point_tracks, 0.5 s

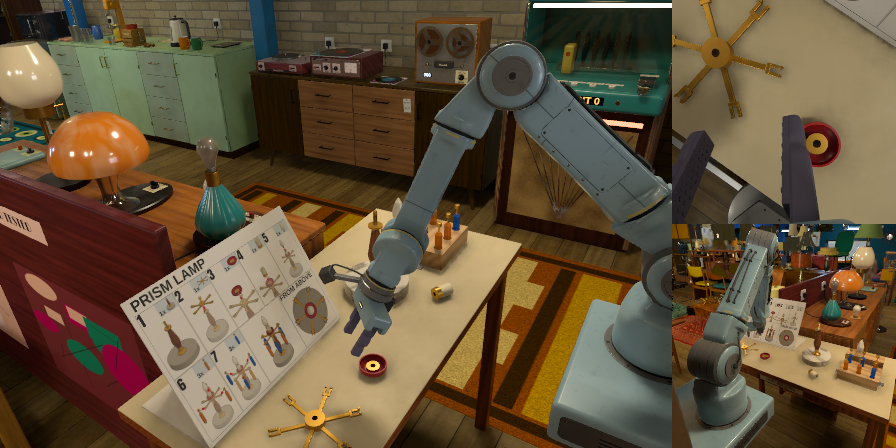R 28 199 955, -45 83 34, -19 -46 87, 52. Camera 760, -6 -88 -47
0: (380.2, 277.7, 0.915)
1: (354.1, 340.5, 0.924)
2: (345.9, 316.3, 0.986)

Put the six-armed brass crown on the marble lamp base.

0: (357.9, 333.0, 0.898)
1: (328.8, 396.5, 0.901)
2: (320.2, 368.5, 0.963)
